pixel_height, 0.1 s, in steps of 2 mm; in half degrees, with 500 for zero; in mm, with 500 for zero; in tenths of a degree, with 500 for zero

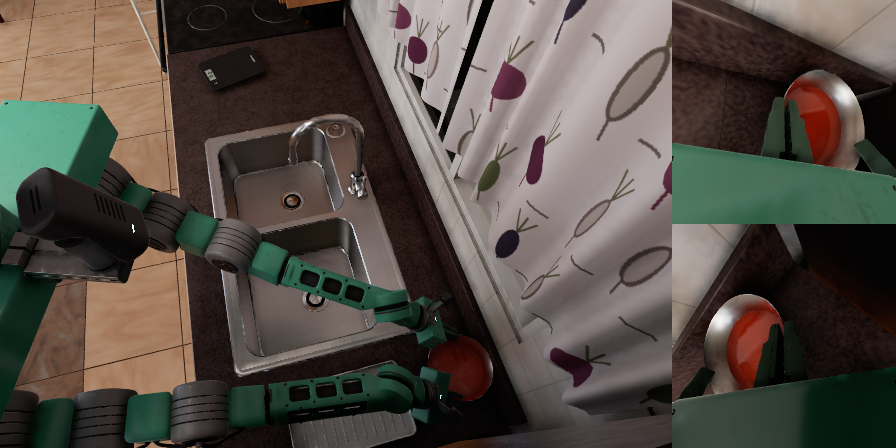R 296 1092 121, 74 68 -1, -26 27 -93, 5. L 308 1091 273, 76 64 -12, 7 -27 -96, 3. Base. Camera 2057, 0 88 48, 100 0 0

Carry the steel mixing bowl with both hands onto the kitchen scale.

R459397488500498500495 L456334488500499500497 B500500500
